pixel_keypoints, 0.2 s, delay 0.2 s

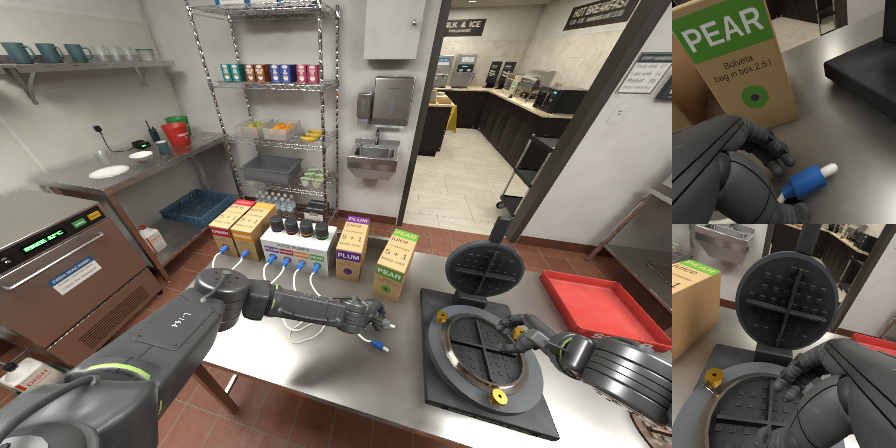R 353 241 473, -32 60 73, 56 -50 66, 32, tips 13 17 104, 19 62 106, 5 62 105, -8 34 55, -17 33 50. L 137 302 694, 38 80 47, -26 58 -77, 33, tips 12 -17 104, 20 -62 105, 5 -62 105, -8 -34 55, -18 -33 50. Base. Camera 681, 0 -80 -60

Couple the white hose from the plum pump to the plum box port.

R725645500t499499500m500500500r500500500l500500500 L532610505543656511545637500t500500500i500500500m500500500r500500500l500500500 B500500500
